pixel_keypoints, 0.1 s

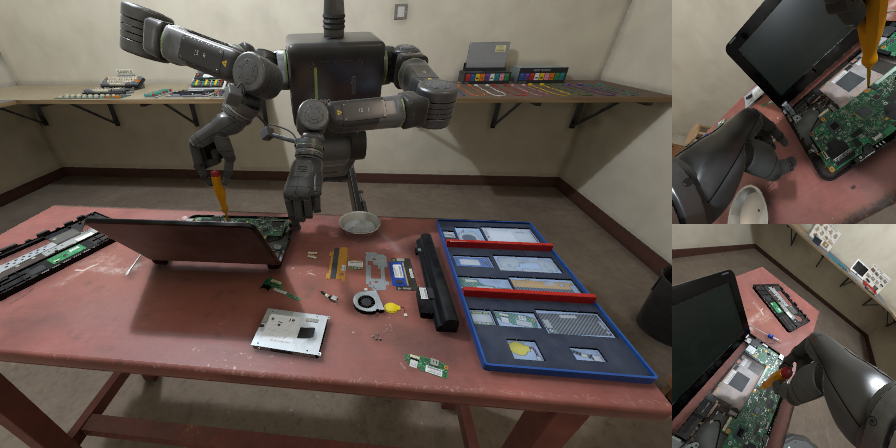R -250 -92 627, -1 90 44, -100 -2 1, 7, tips 15 31 124, 15 61 126, 7 45 63, -10 43 56, -22 41 51. L -81 -7 673, 3 84 54, 19 -53 82, 9, tips 15 -30 125, 15 -64 126, 6 -43 75, -10 -40 66, -21 -39 60. Base. Camera 399, -2 -84 -54

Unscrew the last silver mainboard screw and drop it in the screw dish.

R372343496385433497376432499t501510498i502490497m500500500r500499501l500500500 L458420499466488503461500494t500500500i500500500m500500500r500501499l500500499 B500500500
